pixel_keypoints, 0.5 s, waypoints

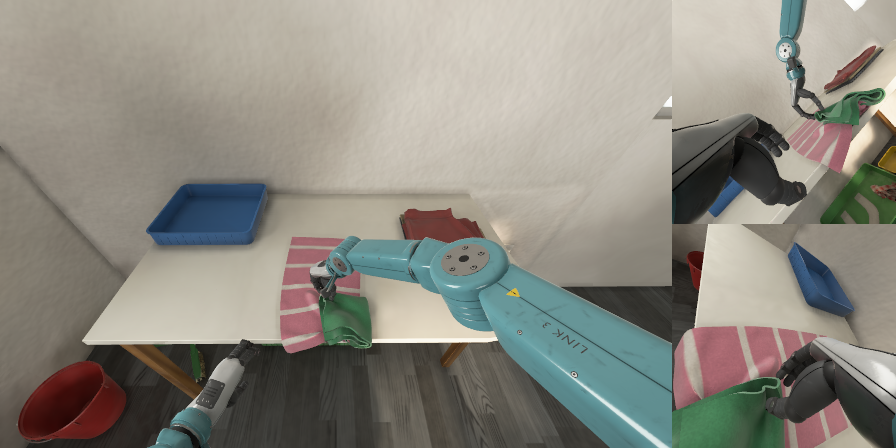R -29 199 737, 12 81 57, -69 -34 64, 29, tips 15 25 124, 21 69 126, 4 69 125. L -192 320 556, 13 29 95, -21 94 -25, 51, tips 14 -14 124, 21 -80 125, 4 -80 125. Base. Head 0 42. Camera 711, 0 -74 -67

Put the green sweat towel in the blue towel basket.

R486544446496597460483579465t500499500i500501500m500501500 L382741500408744499417686502t500500500i500500500m500500500 B500500500
